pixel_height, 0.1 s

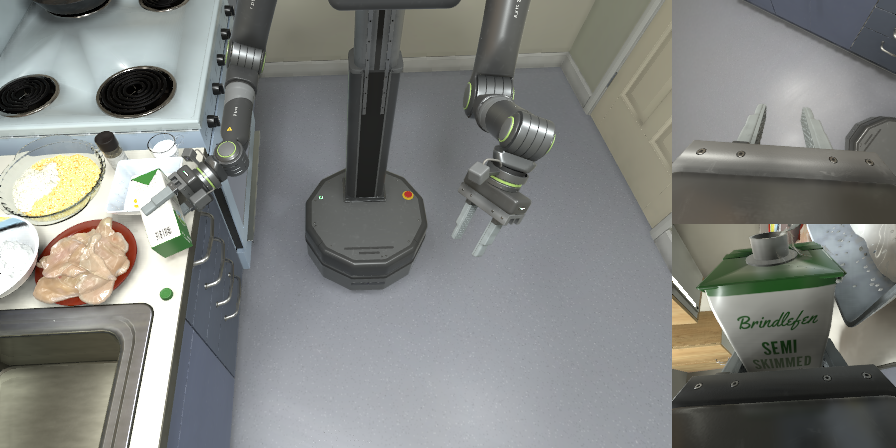R -391 770 520, -73 17 -66, 8 98 17, 67. L 243 674 401, -30 85 -43, -50 24 83, 44. Camera 869, 0 84 55, 100 0 0

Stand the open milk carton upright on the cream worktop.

R156214102508500504496 L468240195500500500500
